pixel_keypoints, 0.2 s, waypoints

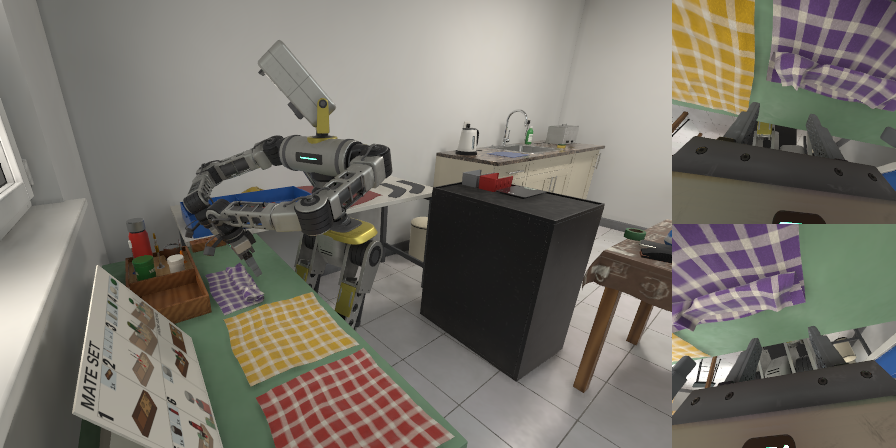R -364 81 1169, 42 72 54, -52 -30 80, 66. L -258 135 1022, 32 80 50, -53 -29 80, 66. Base. Camera 592, -1 -94 -35

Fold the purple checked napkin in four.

R381476515402524506394511513 L409505467416548466427566456 B500500500
